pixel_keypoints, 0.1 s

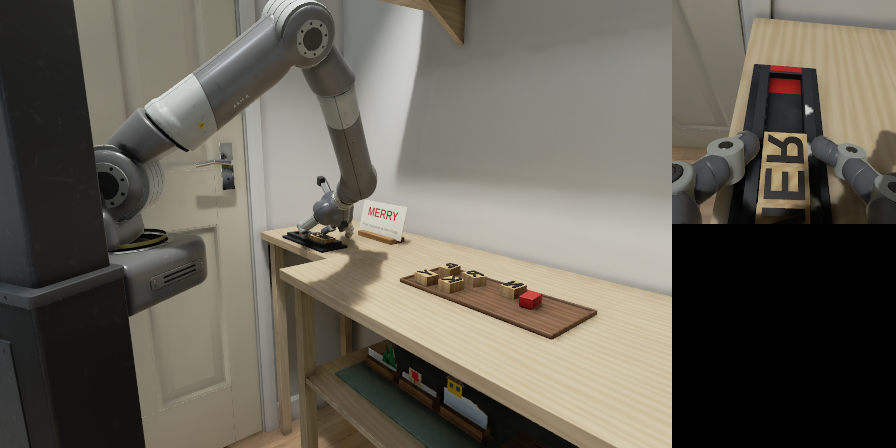R -59 23 1213, -41 48 78, 82 -17 54, 45, tips 0 -34 176, 30 106 171, 0 35 178, -30 105 171. Base. Camera 306, -2 -98 -20

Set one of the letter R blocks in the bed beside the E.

R496477499469510497489503501t500494500i500512492m500501500r500512492 B500500500
